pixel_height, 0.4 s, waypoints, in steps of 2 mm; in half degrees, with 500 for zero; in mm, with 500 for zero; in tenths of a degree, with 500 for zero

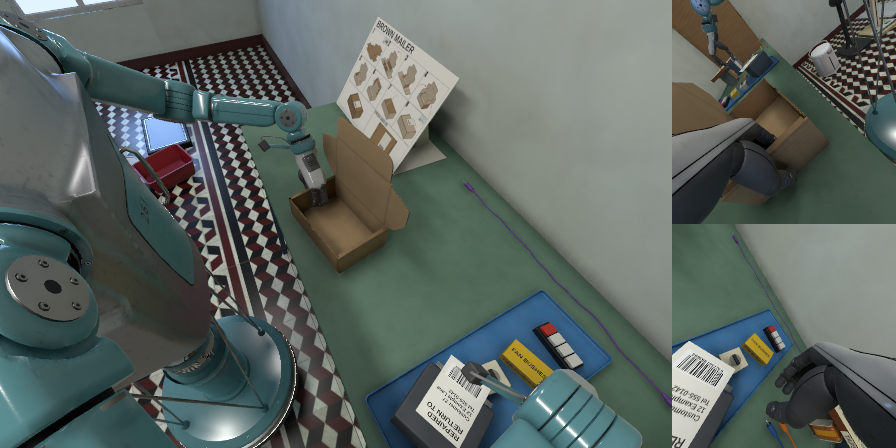R 275 529 54, 1 98 -22, 84 11 54, 22, tips 15 28 124, 21 65 125, 4 65 125. L -75 644 578, -3 100 4, -56 -5 83, 4, tips 15 -41 123, 20 -60 125, 5 -60 123. Base. Camera 1467, -2 79 61, 100 2 0

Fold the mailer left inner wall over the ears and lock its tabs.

R538417468500500500501t500501500i500500500m500499500 L313198411500500500496t502486495i500509497m500508496 B546481575
